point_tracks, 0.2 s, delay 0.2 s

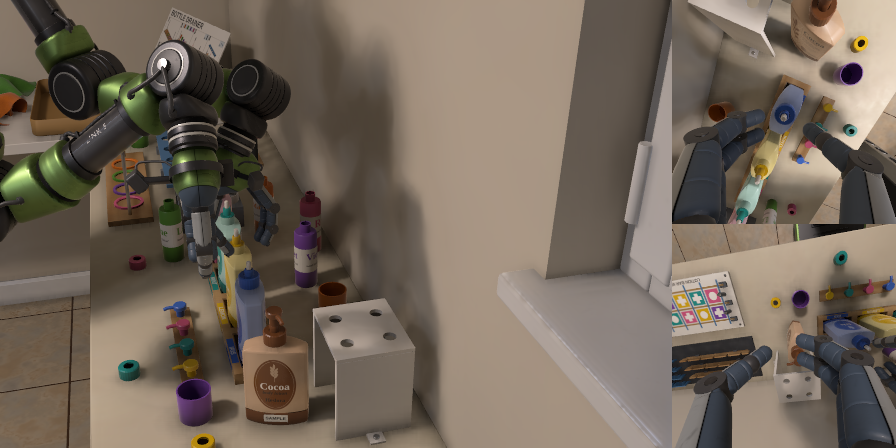R -172 44 1041, 1 89 45, -21 -44 87, 26, tips 0 -22 146, 12 21 146, -12 21 147. L -142 26 1246, 15 92 37, -84 31 -45, 41, tips 0 30 145, 12 -29 146, -12 -29 146. Base. Camera 812, 0 -89 -45
0: (195.1, 172.2, 0.987)
1: (204.3, 265.5, 1.020)
2: (201.8, 248.8, 1.061)
3: (0.000, -0.022, 0.146)
4: (0.012, 0.021, 0.146)
5: (-0.012, 0.021, 0.147)
10: (229.1, 167.3, 1.201)
11: (226.4, 246.1, 1.232)
12: (261.3, 233.5, 1.259)
13: (0.000, 0.030, 0.145)
14: (0.012, -0.029, 0.146)
15: (-0.012, -0.029, 0.146)
base: (0.000, 0.000, 0.000)

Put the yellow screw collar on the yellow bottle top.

0: (195.1, 172.2, 0.987)
1: (204.3, 265.6, 1.020)
2: (201.9, 248.8, 1.061)
5: (-0.012, 0.022, 0.146)
10: (225.4, 163.7, 1.202)
11: (226.2, 243.4, 1.229)
12: (260.7, 229.6, 1.257)
